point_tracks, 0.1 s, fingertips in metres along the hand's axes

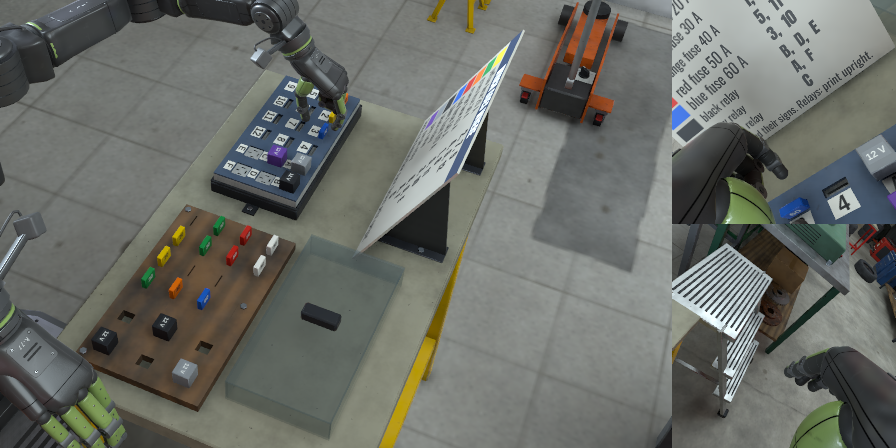R -286 202 951, -7 68 73, 89 37 -25, 96, tips 15 -12 123, 21 106 124, 4 106 125, -13 107 122, -28 104 102. L -29 -190 1619, -9 67 74, -93 -31 17, 26, tips 15 -19 124, 15 -76 125, 6 -44 67, -10 -41 60, -22 -40 54. Camera 1138, 7 -67 -73
0: (51.0, 347.3, 0.863)
1: (25.5, 388.7, 0.966)
2: (113.8, 434.8, 0.937)
3 thumb: (0.015, -0.012, 0.123)
4 index: (0.021, 0.106, 0.124)
5 middle: (0.004, 0.106, 0.125)
6 ring: (-0.013, 0.107, 0.122)
7 little: (-0.028, 0.104, 0.102)
10: (324.7, 66.5, 1.530)
11: (307.7, 115.2, 1.623)
12: (331.0, 122.5, 1.615)
13 thumb: (0.015, -0.019, 0.124)
14 index: (0.015, -0.076, 0.125)
15 middle: (0.006, -0.044, 0.067)
16 ring: (-0.010, -0.041, 0.060)
17 little: (-0.022, -0.040, 0.054)

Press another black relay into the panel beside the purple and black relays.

0: (51.0, 348.0, 0.863)
1: (25.6, 389.2, 0.966)
2: (113.8, 435.3, 0.937)
10: (309.6, 74.8, 1.496)
11: (292.9, 123.9, 1.589)
12: (317.2, 131.6, 1.581)
13 thumb: (0.015, -0.018, 0.124)
15 middle: (0.006, -0.044, 0.073)
16 ring: (-0.010, -0.040, 0.063)
17 little: (-0.022, -0.040, 0.057)
